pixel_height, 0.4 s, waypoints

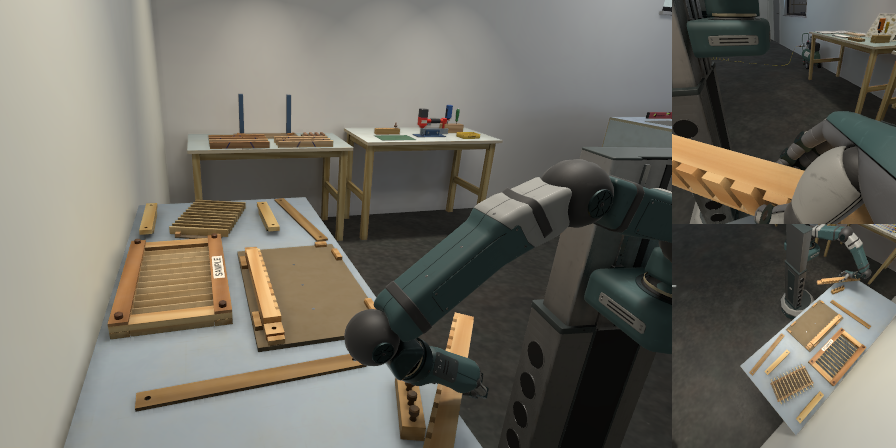R 224 523 612, 22 77 60, 93 1 -36, 33, tips 15 21 124, 20 69 125, 4 70 125. Base. Camera 617, 2 37 93, 100 -5 0

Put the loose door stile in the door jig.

R452379094500500500485t502526493i500481494m500491497 B368493562
